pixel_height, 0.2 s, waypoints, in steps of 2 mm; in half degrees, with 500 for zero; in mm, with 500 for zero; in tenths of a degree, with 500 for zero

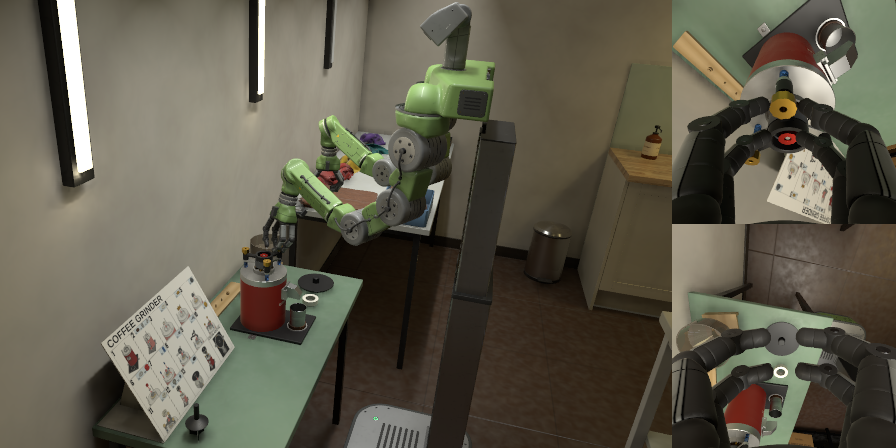R 13 762 2069, 0 100 0, 100 0 -5, 20, tips 19 -18 131, 18 18 130, -18 18 130, -18 -18 130. L -146 817 1670, -21 96 -17, 63 0 -78, 26, tips 18 21 147, 18 -21 147, -18 -20 146, -18 21 146. Base. Camera 1811, 3 40 92, 100 -7 0

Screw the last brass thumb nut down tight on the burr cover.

R326190525500500500499t500500500i500500500m500500500r500500500 L275245497500490500493t500494499i500506499m500504500r500496500 B500500500
